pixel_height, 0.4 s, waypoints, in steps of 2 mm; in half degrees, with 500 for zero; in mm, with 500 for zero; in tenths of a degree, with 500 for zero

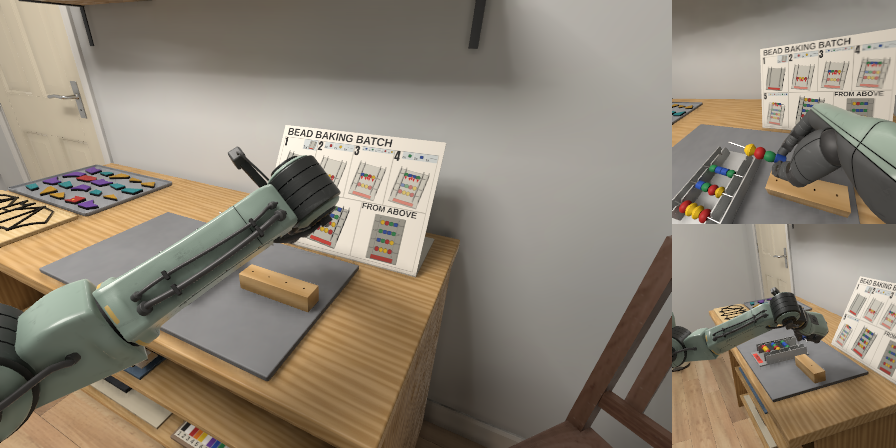R -136 314 575, -62 73 29, 46 5 89, 2, tips 20 41 149, 22 70 150, 8 54 76, -14 51 67. Base. Camera 1208, 0 45 89, 100 -1 0

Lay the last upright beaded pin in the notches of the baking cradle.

R228233431455504475499t501510498i501490497m500500500r500500500 B500500500
